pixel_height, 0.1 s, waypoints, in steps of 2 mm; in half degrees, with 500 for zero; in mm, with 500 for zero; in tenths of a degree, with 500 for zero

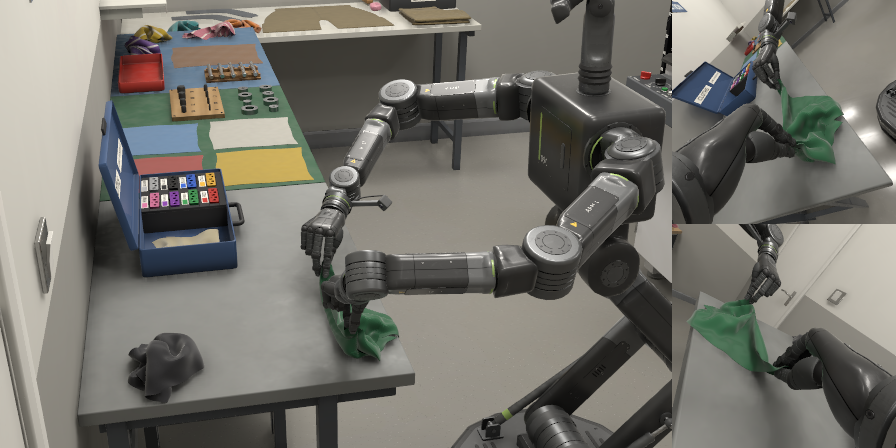R -36 904 1634, -17 85 -50, -28 -53 -80, 0, tips 16 43 124, 24 51 126, 5 44 124, -10 43 56, -22 42 51. L 21 880 1394, -5 99 16, 26 17 -95, 0, tips 15 -37 127, 25 -49 125, 9 -52 128, -10 -43 56, -22 -42 51. Base. Camera 1808, 0 44 90, 100 1 0

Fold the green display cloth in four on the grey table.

R326270452500499499500t501521491i496485494m500494496r500500500l500500500 L357319465500502499500t502471490i495511495m495515492r500500500l500500500 B500500500
